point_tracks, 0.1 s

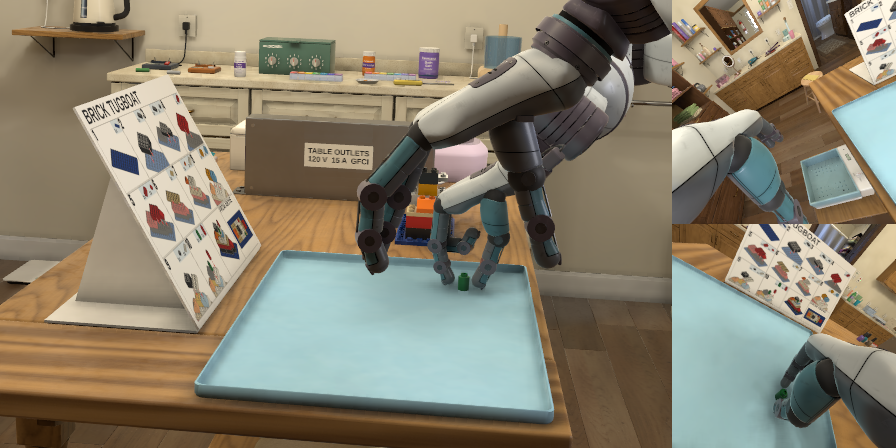R 178 68 1552, -6 97 23, -95 -12 30, 10, tips 21 37 153, 23 80 155, 9 54 92. L 104 19 924, -3 97 23, 100 2 8, 119, tips 22 14 152, 30 -130 154, 6 -130 154. Base. Camera 438, 4 -97 -23
0: (470.4, 187.0, 1.525)
1: (473.9, 273.3, 1.548)
2: (452.6, 270.4, 1.557)
3: (0.021, 0.037, 0.153)
4: (0.023, 0.080, 0.155)
5: (0.009, 0.054, 0.092)
10: (469.7, 101.0, 0.897)
11: (543.6, 247.2, 0.930)
12: (377.2, 244.9, 0.919)
13: (0.022, 0.014, 0.152)
14: (0.030, -0.130, 0.154)
15: (0.006, -0.130, 0.154)
base: (0.000, 0.000, 0.000)

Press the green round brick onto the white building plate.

0: (470.4, 187.1, 1.525)
1: (471.4, 273.0, 1.549)
2: (455.0, 270.7, 1.556)
3: (0.021, 0.042, 0.153)
4: (0.023, 0.074, 0.155)
10: (469.5, 101.2, 0.897)
11: (543.4, 247.4, 0.930)
12: (377.0, 245.2, 0.919)
